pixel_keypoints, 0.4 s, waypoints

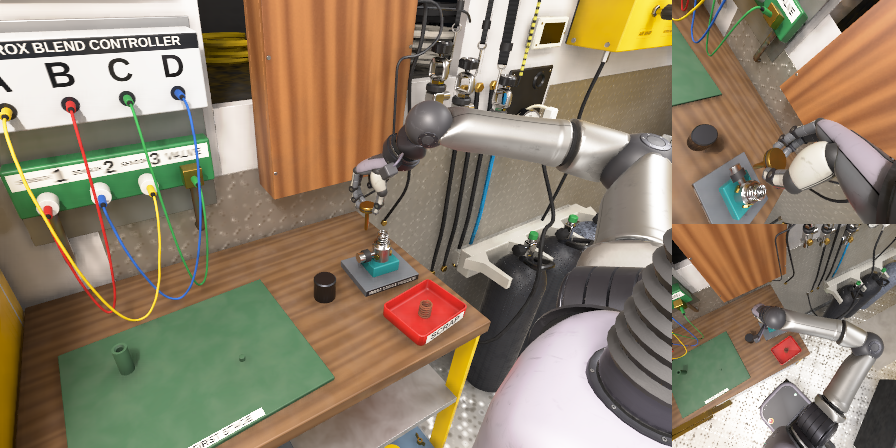R 59 -36 741, -3 84 54, -69 -41 60, 24, tips 13 20 104, 20 56 106, 5 56 105, -9 36 47. Base. Camera 553, 3 -84 -54

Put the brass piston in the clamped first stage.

R554379536554472539543464527t501512497i499492498m500496498r500500500
